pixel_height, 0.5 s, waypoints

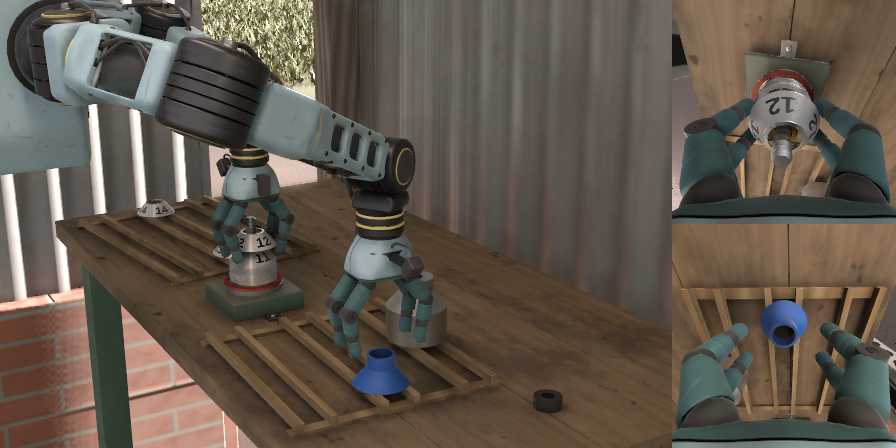R 46 515 1200, 0 100 0, -89 0 -45, 75, tips 19 -46 131, 19 46 131, -19 46 131, -19 -46 131. L -138 504 1523, 0 100 0, 82 0 57, 60, tips 19 39 131, 19 -37 131, -19 -37 131, -19 37 131. Base. Camera 599, -1 29 96, 100 2 0

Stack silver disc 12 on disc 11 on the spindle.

R379333084500500500501t500500500i500500500m500500500r500500500 L252251086500500500499t500500500m500500500r500499500
